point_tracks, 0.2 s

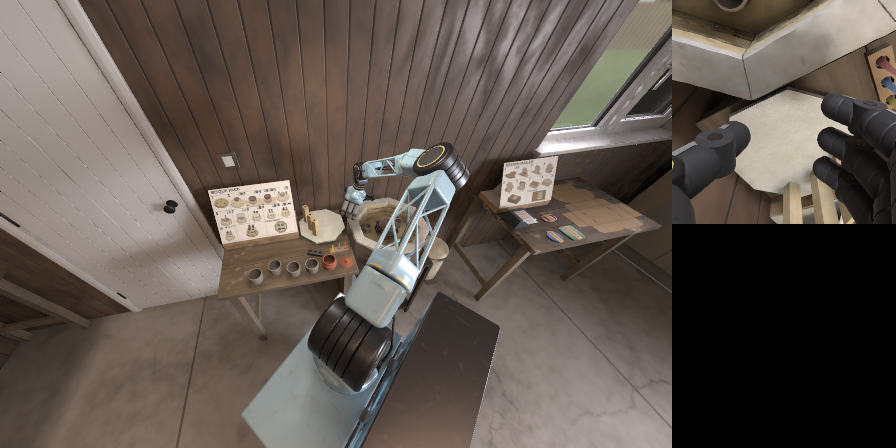R 81 -76 1262, -18 63 75, -33 68 -65, 56, tips 0 -40 176, 30 38 178, 0 39 178, -30 38 178. Base. Head -52 46. Camera 1031, 0 -69 -72
0: (354.6, 194.0, 1.171)
1: (351.2, 205.3, 1.286)
2: (347.4, 214.0, 1.237)
3: (0.000, -0.040, 0.176)
4: (0.030, 0.038, 0.178)
5: (0.000, 0.039, 0.178)
6: (-0.030, 0.038, 0.178)
base: (0.000, 0.000, 0.000)
head: (-0.913, 0.803)

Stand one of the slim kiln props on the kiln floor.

0: (343.9, 193.5, 1.150)
1: (342.8, 205.4, 1.264)
2: (337.9, 214.1, 1.216)
4: (0.030, 0.037, 0.178)
